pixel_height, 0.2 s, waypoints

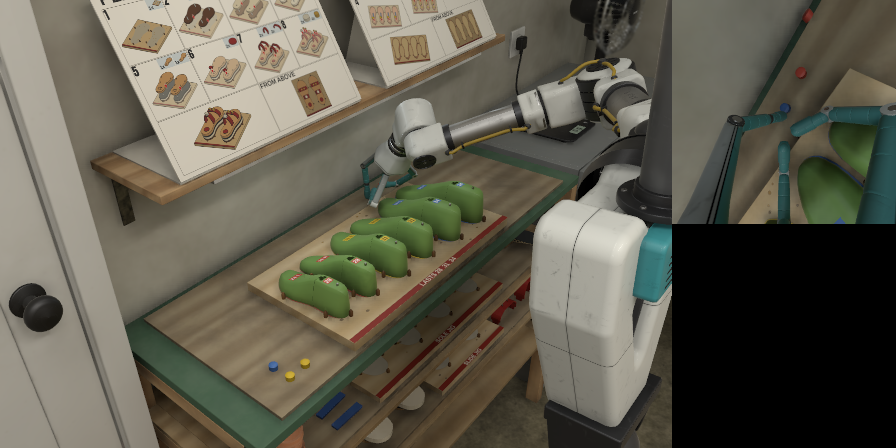R 44 763 1357, -33 83 44, 65 54 -53, 9, tips 0 -1 200, 14 8 146, -14 8 146. Base. Camera 785, -3 53 85, 100 5 0

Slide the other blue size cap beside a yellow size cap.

R371192035500500500499t500502500i500500500m500500500 B500500500
